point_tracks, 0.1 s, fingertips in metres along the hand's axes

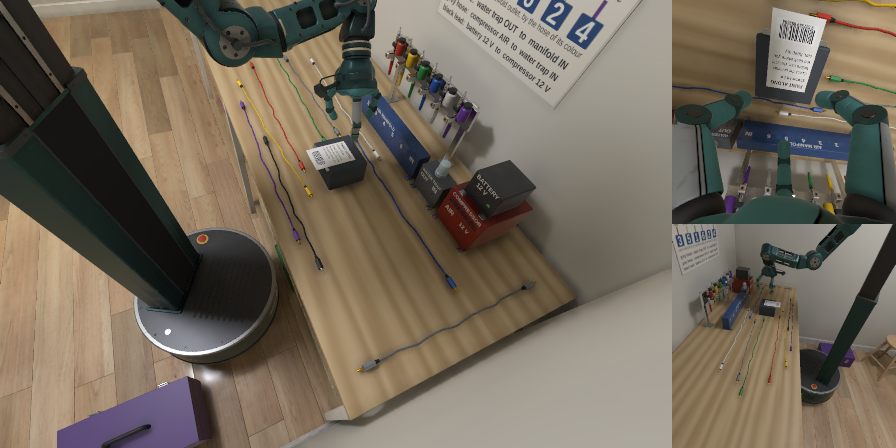R 41 -256 759, -1 51 86, -7 -86 51, 83, tips 0 -51 153, 43 25 153, -43 25 153. Base. Camera 1432, 9 -54 -84
0: (354.8, 74.9, 0.656)
1: (353.6, 134.6, 0.733)
2: (349.4, 106.0, 0.786)
3 thumb: (0.000, -0.051, 0.153)
4 index: (0.043, 0.025, 0.153)
5 middle: (-0.043, 0.025, 0.153)
base: (0.000, 0.000, 0.000)

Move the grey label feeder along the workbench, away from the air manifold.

0: (349.0, 87.8, 0.679)
1: (344.8, 149.5, 0.744)
2: (343.3, 113.0, 0.817)
3 thumb: (0.000, -0.069, 0.153)
4 index: (0.059, 0.034, 0.153)
5 middle: (-0.059, 0.034, 0.153)
